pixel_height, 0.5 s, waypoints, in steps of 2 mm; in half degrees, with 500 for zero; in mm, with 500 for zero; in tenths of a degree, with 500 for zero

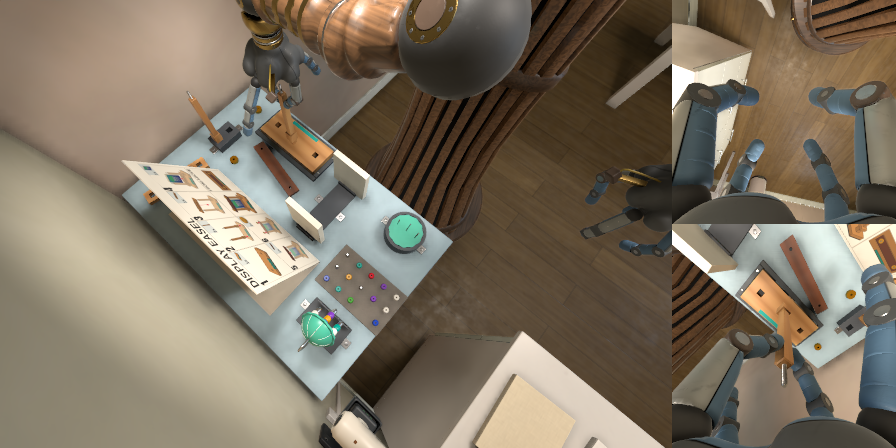R -139 674 540, -1 100 1, -74 -1 67, 9, tips 0 -13 178, 121 0 175, 0 15 178, -121 0 175. L 577 656 213, 0 100 0, -42 0 91, 90, tips 0 55 179, 55 0 179, 0 -55 179, -54 0 179. Base. Camera 1740, -1 95 30, 100 1 0

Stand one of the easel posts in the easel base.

R308112520500500499491t500529479i500500500m500459466r500500500 L610220542t500500500i500500500m500500500r500500500 B500500500
